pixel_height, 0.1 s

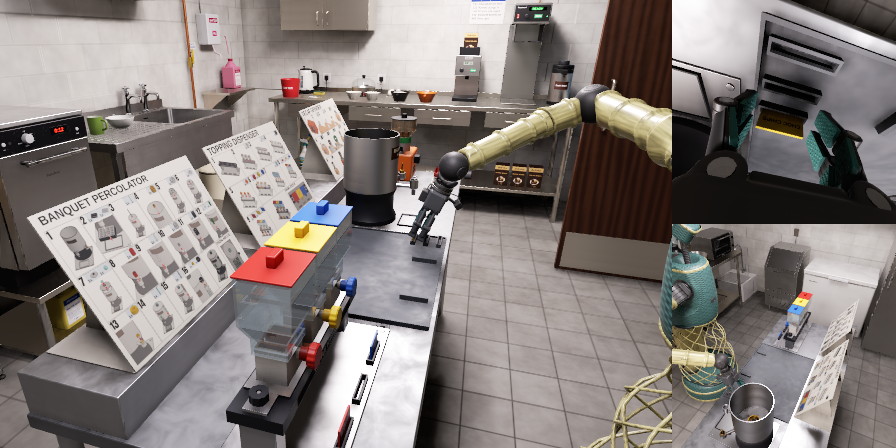R 266 567 1340, -36 93 11, -29 0 -96, 75. Base. Camera 614, 0 38 93, 100 0 0

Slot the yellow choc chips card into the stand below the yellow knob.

R418229047500500500473 B500500500
